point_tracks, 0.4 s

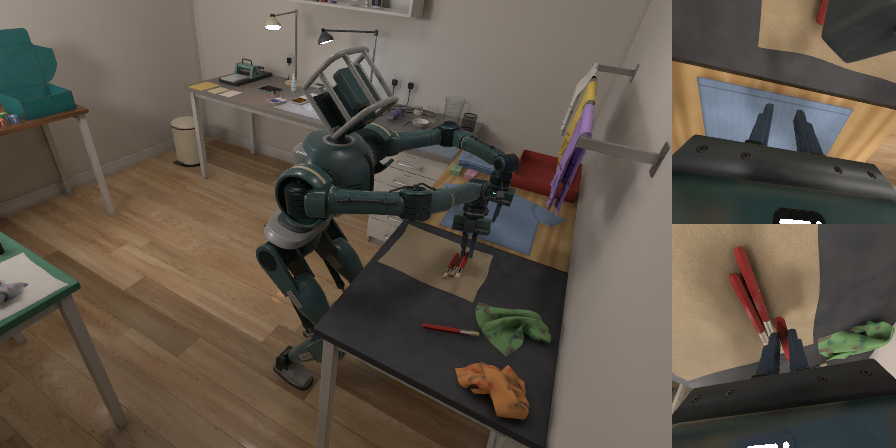R 422 94 1254, -9 97 21, 87 18 -45, 13. L 542 -25 1386, -6 82 57, -85 -34 40, 30. Base. Camera 1592, 6 -82 -57
0: (472.3, 216.0, 1.228)
1: (460.8, 251.3, 1.261)
2: (471.2, 253.5, 1.247)
10: (497.2, 186.3, 1.318)
11: (480.3, 213.6, 1.396)
12: (494.4, 218.1, 1.376)
base: (0.000, 0.000, 0.000)

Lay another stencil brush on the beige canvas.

0: (464.6, 212.7, 1.285)
1: (455.5, 246.8, 1.315)
2: (461.5, 248.2, 1.306)
10: (497.3, 186.3, 1.318)
11: (480.3, 213.6, 1.396)
12: (494.4, 218.2, 1.376)
